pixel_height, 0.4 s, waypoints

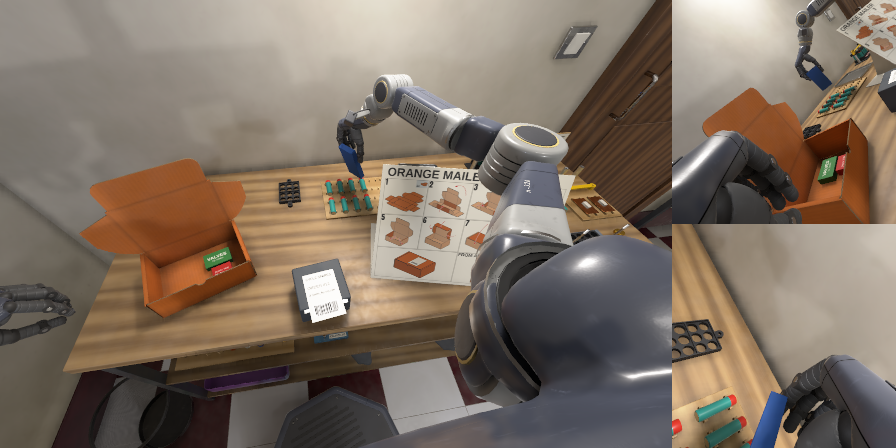R 41 464 665, 0 100 0, -66 0 75, 48, tips 17 -2 125, 21 64 126, 4 58 124, -12 56 121, -28 59 109. L -488 461 166, 30 86 41, -50 50 -70, 5, tips 15 -37 124, 21 -57 125, 4 -57 125, -12 -58 122, -28 -59 109. Base. Head -26 50. Camera 637, 0 77 63, 100 0 0

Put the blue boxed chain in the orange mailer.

R349150174500500500485t501512501i499489497m500499500r500500500l500500500 L060315176500500500501t500500500i500500500m500500500l500499500 B535558460 E501500
